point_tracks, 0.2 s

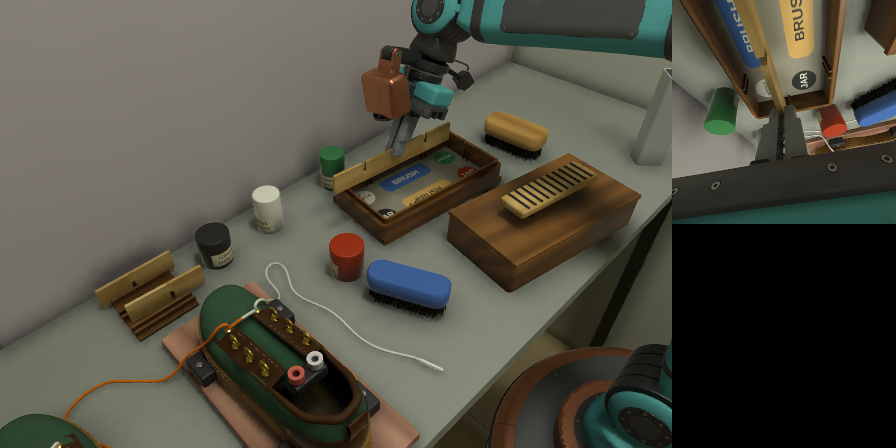R 99 -127 900, -30 85 43, 60 52 -61, 4. Camera 629, -4 -74 -67
0: (420.5, 77.2, 0.848)
1: (389.6, 143.7, 0.907)
2: (399.1, 149.9, 0.893)

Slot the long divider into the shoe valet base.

0: (440.9, 77.9, 0.878)
1: (410.8, 142.5, 0.937)
2: (418.6, 147.6, 0.925)
